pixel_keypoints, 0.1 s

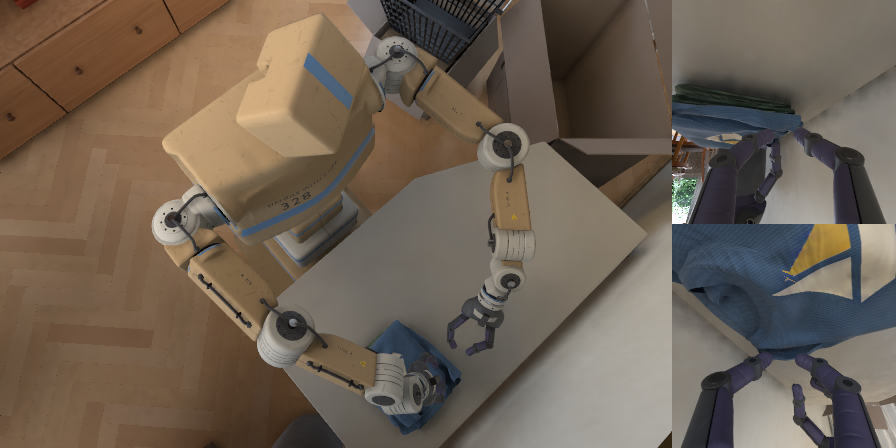R 242 357 1065, 49 11 86, -27 -92 27, 26, tips 0 -22 146, 0 21 147. L 306 297 1078, -27 82 50, 92 37 -12, 22, tips 0 19 146, 0 -19 147. Base. Camera 1941, -2 -28 -96

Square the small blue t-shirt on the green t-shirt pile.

R583734509602732509596708507i500500500 L646628500632686500617677500t500499499i500500500 B500500500
